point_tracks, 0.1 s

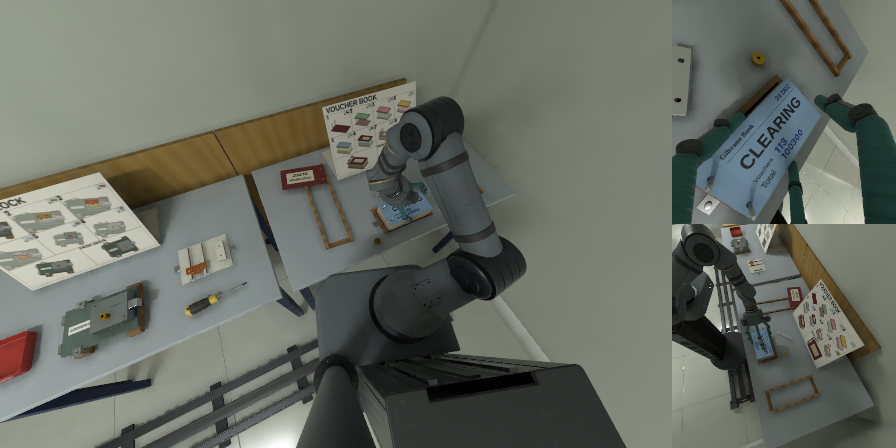R 292 -82 881, 55 16 82, 73 -57 -38, 116. Base. Camera 805, 0 -47 -88
0: (399.6, 193.8, 0.783)
1: (394.9, 212.3, 0.906)
2: (424.5, 191.2, 0.855)
base: (0.000, 0.000, 0.000)

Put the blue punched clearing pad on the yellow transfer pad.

0: (399.6, 193.8, 0.783)
1: (393.8, 213.1, 0.909)
2: (425.9, 190.2, 0.853)
